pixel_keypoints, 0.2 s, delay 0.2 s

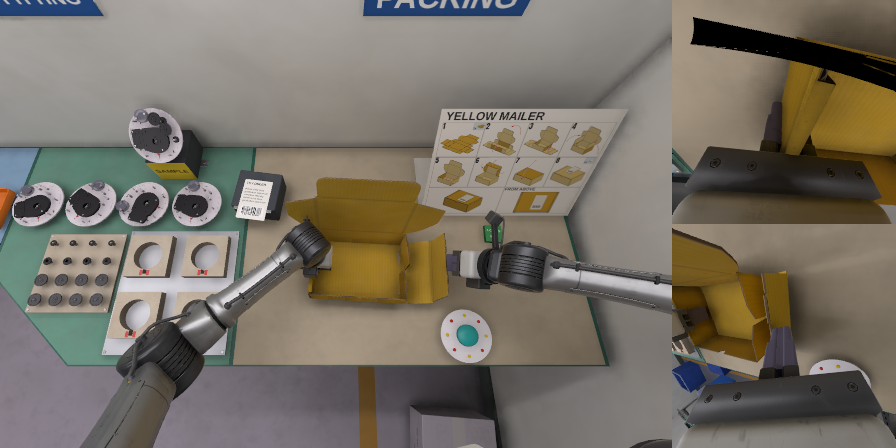R 267 89 722, -38 6 92, 92 11 37, 0. L -57 105 821, 0 36 93, 100 5 -2, 9. Base. Head -11 69. Camera 833, 0 -36 -93

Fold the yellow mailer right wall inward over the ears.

R651559484605553490615555491 L474539500481559500474558500 B500500500 E499500
